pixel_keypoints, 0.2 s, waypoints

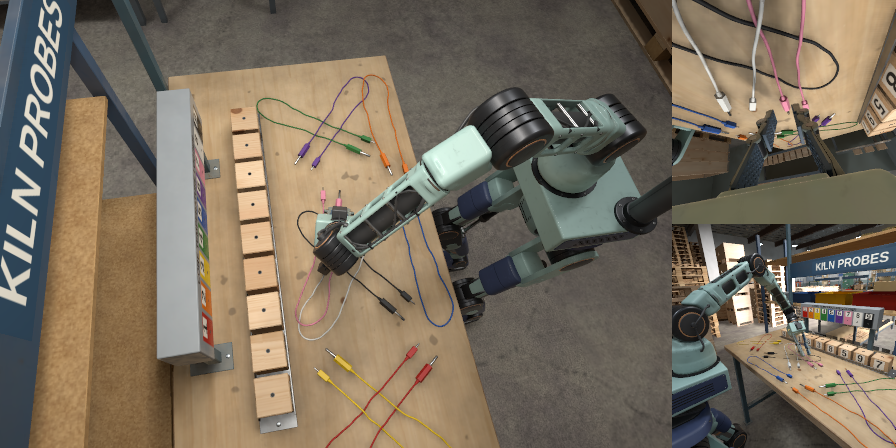R 7 -24 1049, 2 -27 96, -100 -8 0, 30. Base. Camera 1008, 4 -41 -91

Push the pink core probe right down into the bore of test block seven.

R500496524511478521492476522 B500500500
